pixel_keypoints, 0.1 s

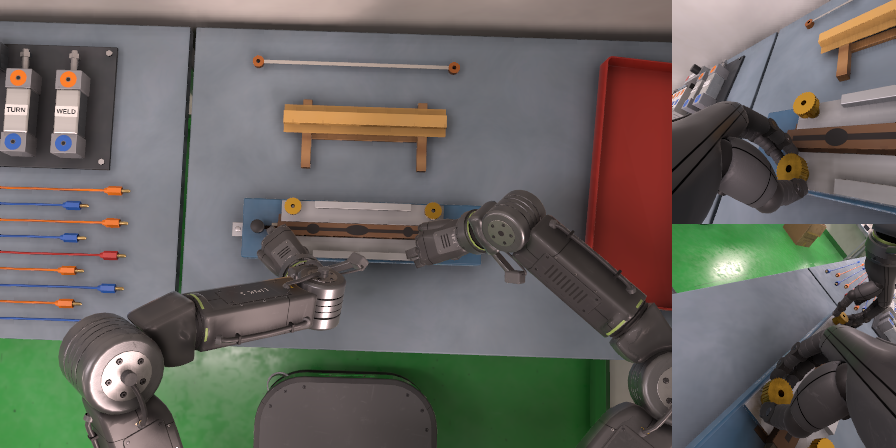R 158 49 1171, 2 10 99, -97 23 0, 20, tips 14 23 104, 20 55 105, 5 57 105, -9 36 47, -18 35 43. L -73 40 1172, 1 12 99, 62 77 -10, 20, tips 14 -23 104, 21 -56 105, 6 -57 105, -8 -36 47, -18 -36 43. Base. Camera 1240, 0 -11 -99

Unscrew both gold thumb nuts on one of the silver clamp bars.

R605534500601534501589550499t499507498i499496499m500495499r500499500l500500500 L449526500461540501447530498t500494498i499503499m500503499r500500500l500500500 B500500500
